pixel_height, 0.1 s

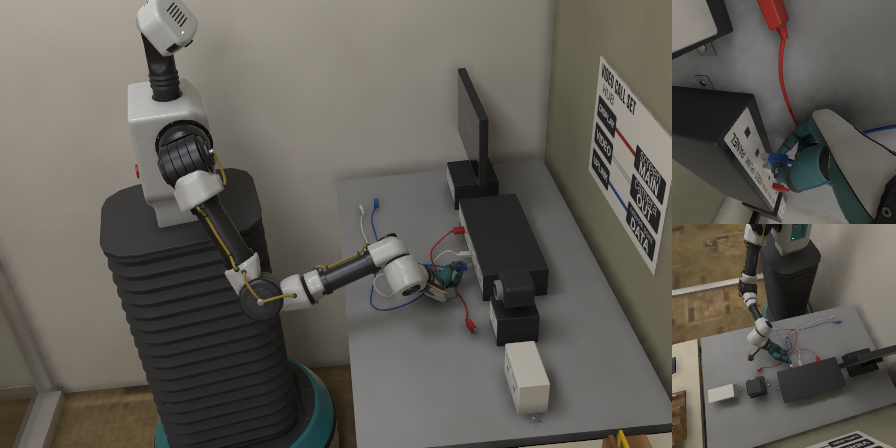R 181 1150 1420, 63 0 77, -1 100 0, 2, tips 15 34 124, 16 59 125, 6 44 68, -10 41 60, -21 40 54. Base. Camera 1192, -6 57 82, 100 10 0

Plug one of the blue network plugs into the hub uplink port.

R458269041504501505498t500503499i501496499m500500499r500500499l500500500
